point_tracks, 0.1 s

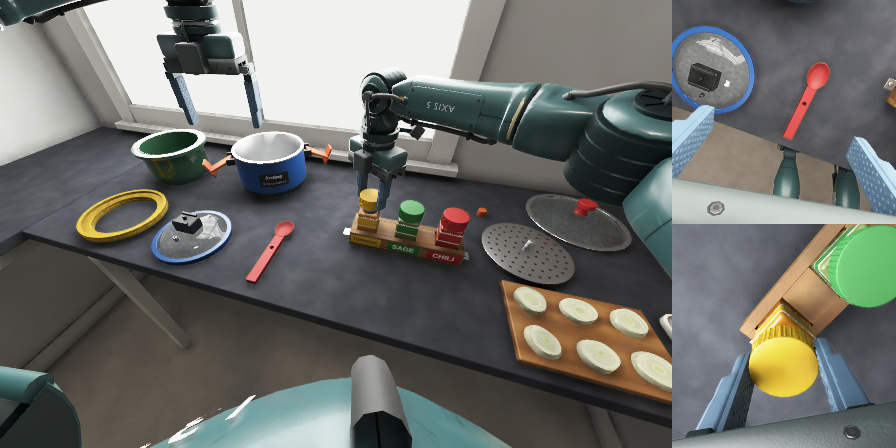R 77 -57 541, 0 74 67, 61 53 -59, 49. L -199 -188 444, 0 74 68, 99 8 -8, 110. Base. Camera 440, 0 -74 -67
0: (376.6, 143.4, 0.460)
1: (359.7, 189.2, 0.561)
2: (381.9, 204.2, 0.521)
10: (198.4, 32.7, 0.363)
11: (258.4, 119.0, 0.439)
12: (188.5, 115.4, 0.450)
base: (0.000, 0.000, 0.000)

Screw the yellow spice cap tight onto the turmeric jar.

0: (375.5, 149.1, 0.467)
1: (359.8, 193.8, 0.567)
2: (379.8, 207.7, 0.530)
10: (198.1, 33.0, 0.363)
11: (258.2, 119.2, 0.439)
12: (188.4, 115.7, 0.450)
